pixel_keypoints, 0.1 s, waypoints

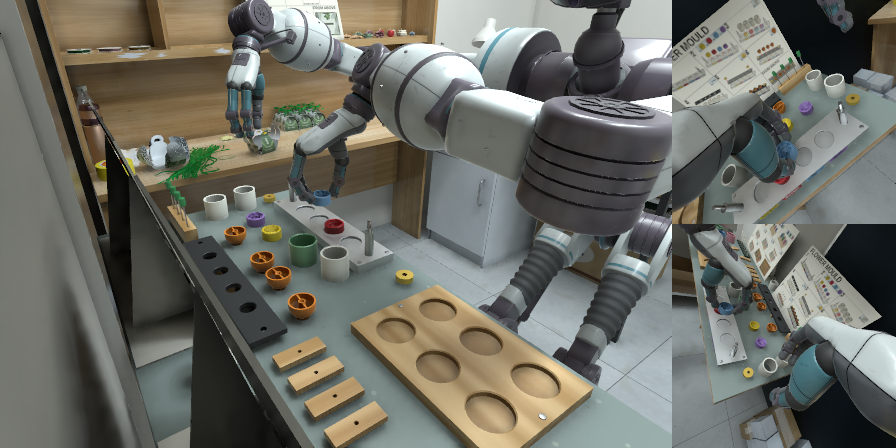R -201 -232 985, 2 89 45, -21 44 -87, 55, tips 22 20 153, 34 96 155, 9 96 155. L -31 -68 851, 1 88 47, 94 -17 31, 32, tips 21 -31 153, 34 -82 154, 9 -84 154. Camera 408, -2 -89 -45

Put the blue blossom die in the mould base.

R409272499420347496409357502t500500500 L479380528490460524473465530t500492499i499503499m500505498
